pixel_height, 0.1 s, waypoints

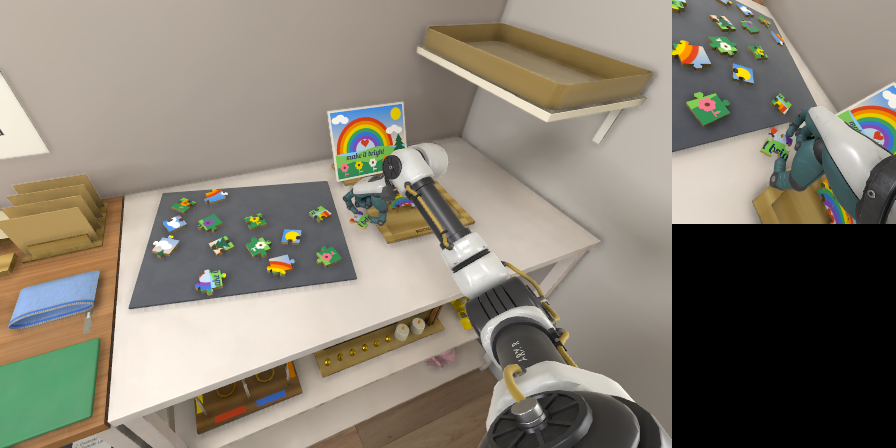R 96 534 598, -1 100 -1, -81 0 59, 23, tips 16 21 107, 16 73 108, 6 44 64, -10 43 57, -22 41 52. Base. Head -35 38. Camera 579, 3 68 73, 100 -5 0

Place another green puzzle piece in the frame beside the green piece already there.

R385210045500525499485t501512496i502488495m500500500r500500500l500500500 B501500500 E505500
